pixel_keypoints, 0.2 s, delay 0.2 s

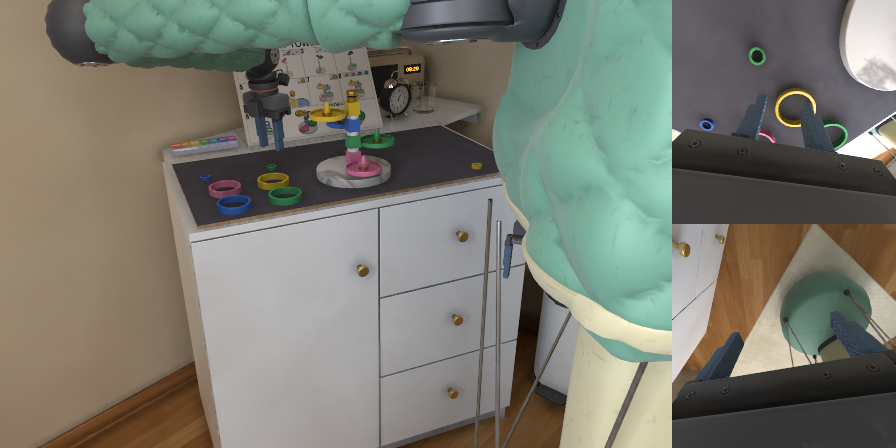R 428 115 1311, -4 96 28, 90 16 -42, 110. L -153 -191 1450, 8 89 46, 76 24 -60, 43. Camera 1329, -3 -91 -42

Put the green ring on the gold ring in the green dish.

R704498501 L430316550442390547425384545
